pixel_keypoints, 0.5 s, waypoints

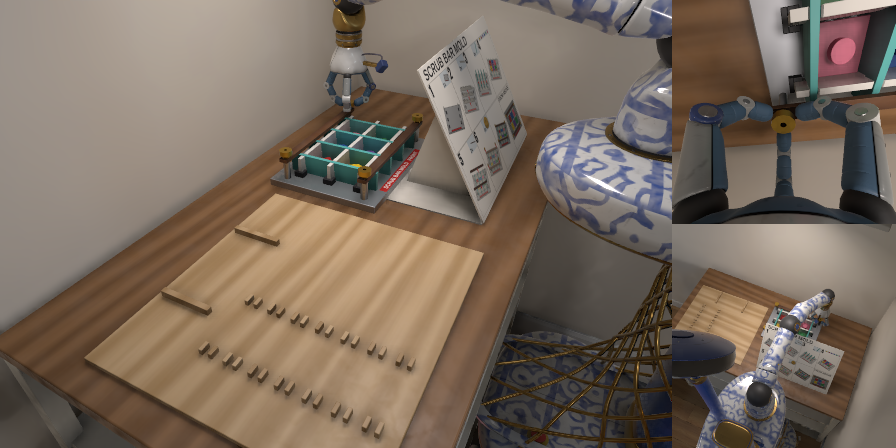R 31 -284 1168, 1 81 58, -91 24 -32, 29, tips 0 -22 132, 20 11 133, -19 11 132. Base. Camera 522, -2 -81 -59

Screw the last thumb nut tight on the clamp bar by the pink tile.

R512251500512319512511331487t500500500i500500500m500500500 B500500500
